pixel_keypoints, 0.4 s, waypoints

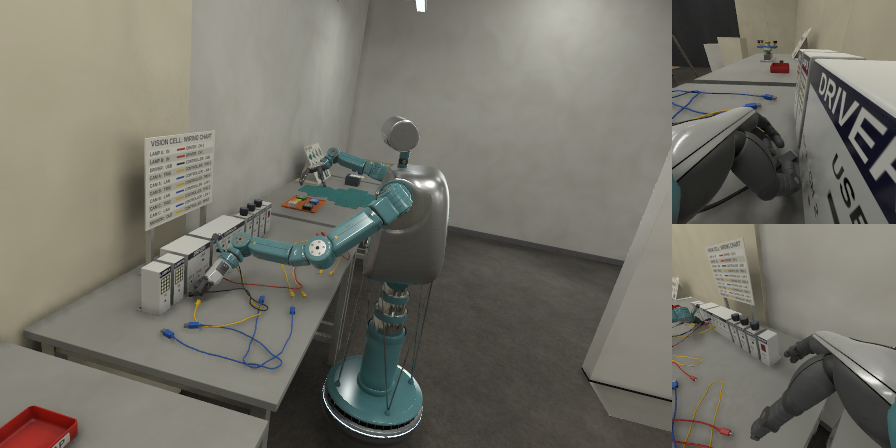R -118 -209 2064, -2 92 -39, -98 -9 -17, 96, tips 15 -12 123, 21 106 124, 4 106 125. L -466 220 1303, -76 64 12, -13 -33 93, 12, tips 17 -28 106, 17 -66 108, 6 -43 74. Base. Camera 694, 14 -94 -31

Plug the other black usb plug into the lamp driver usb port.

R477409500t500500500i500500500m500500500 L383572504358603500356608507t500500500i500500500m500500499 B500500500
